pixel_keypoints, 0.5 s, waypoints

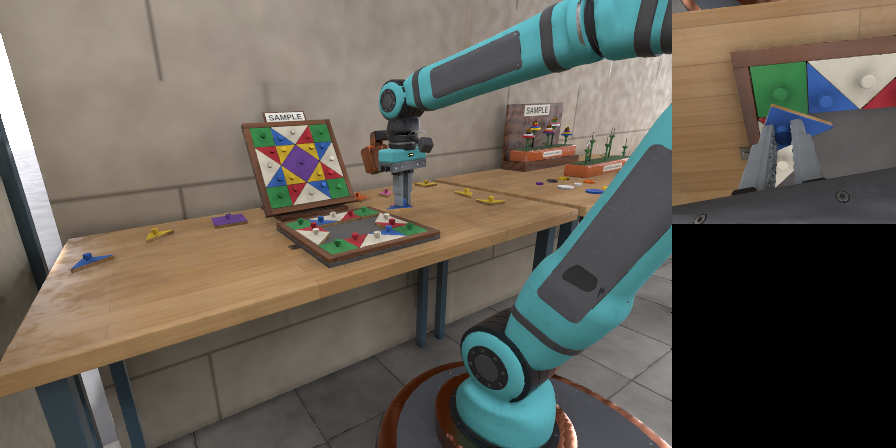R 158 -58 835, 5 95 30, -80 22 -56, 15. Camera 286, -4 -95 -29

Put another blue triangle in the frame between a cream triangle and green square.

R508399447513476451507480447
